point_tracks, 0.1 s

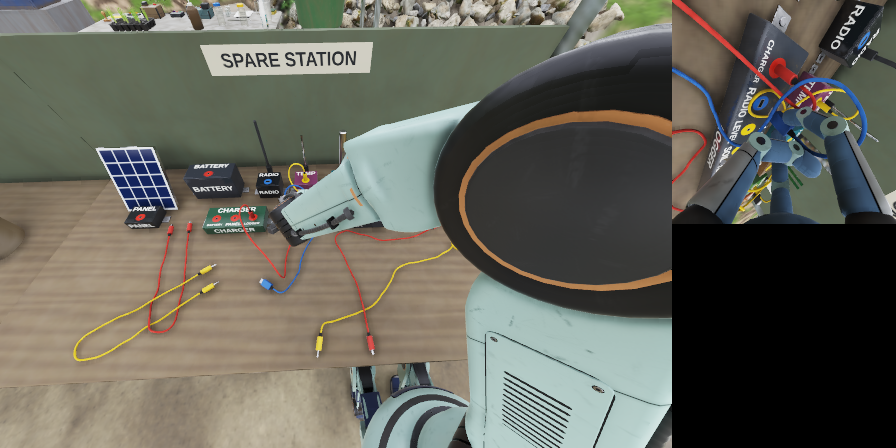R -76 -54 647, -3 -18 98, -1 -98 -18, 21, tips 0 29 102, 14 -1 144, -13 0 144. Base. Head -3 54. Camera 581, 0 -58 -81
0: (304.2, 209.5, 0.529)
1: (308.8, 211.3, 0.651)
2: (308.4, 197.1, 0.644)
3: (0.000, 0.029, 0.102)
4: (0.014, -0.001, 0.144)
5: (-0.013, 0.000, 0.144)
base: (0.000, 0.000, 0.000)
head: (-0.050, 0.949)

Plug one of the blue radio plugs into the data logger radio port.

0: (305.6, 210.8, 0.532)
1: (309.2, 209.9, 0.652)
2: (308.8, 200.9, 0.648)
3: (0.000, 0.028, 0.101)
4: (-0.007, -0.003, 0.133)
5: (0.008, -0.002, 0.133)
head: (-0.052, 0.947)
